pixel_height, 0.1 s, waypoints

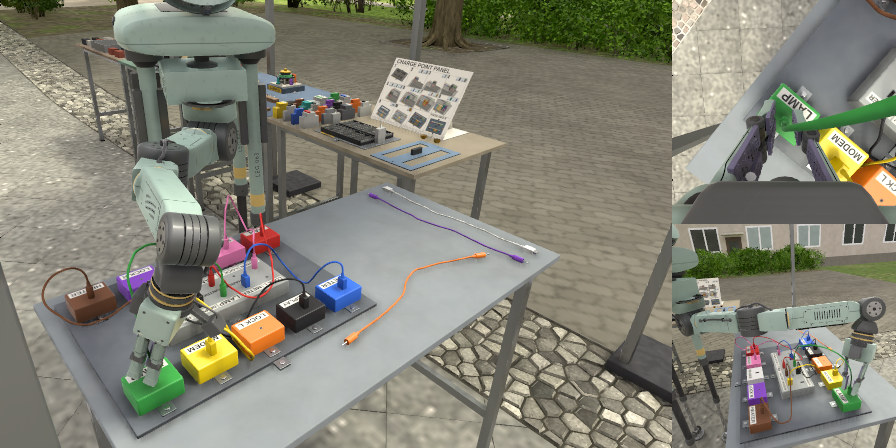R -267 550 572, -35 93 5, 15 0 99, 21. Base. Camera 628, 2 46 89, 100 -3 0

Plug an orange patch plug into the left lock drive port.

R160343121498500486500 B500500500
